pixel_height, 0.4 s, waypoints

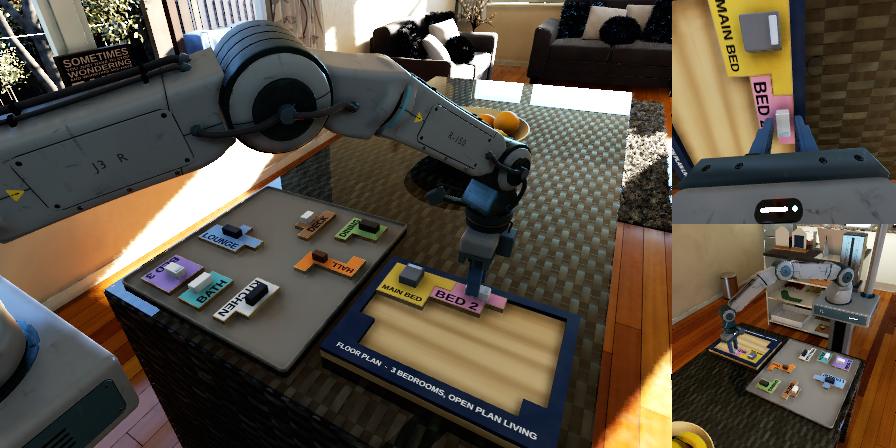R 215 475 524, 0 100 0, 53 0 85, 30. Base. Camera 532, -3 55 84, 100 6 0

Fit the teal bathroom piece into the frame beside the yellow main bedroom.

R433262094500473500509 B500500500
